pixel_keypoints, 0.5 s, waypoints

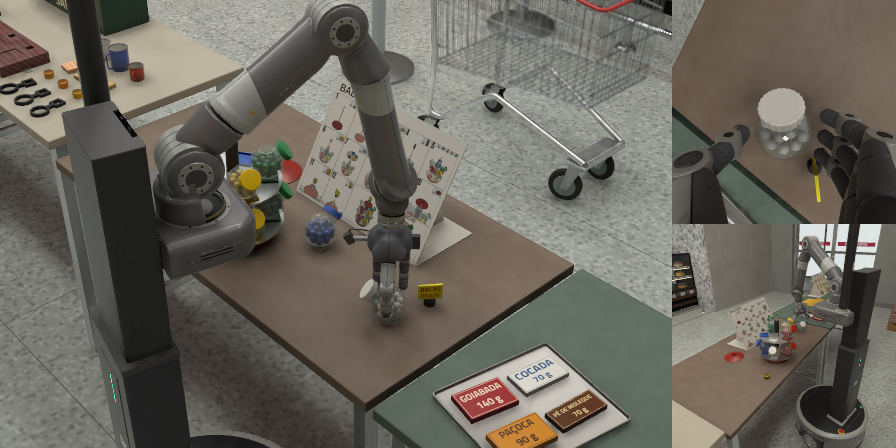R 117 155 2242, -1 89 46, 12 -46 88, 92, tips 0 -59 176, 30 56 178, 0 57 178, -30 56 178. Base. Camera 1493, -1 -82 -58

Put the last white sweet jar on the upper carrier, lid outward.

R552540504549627505553591503t500503500i500498500m500498500r500498500 B500500500
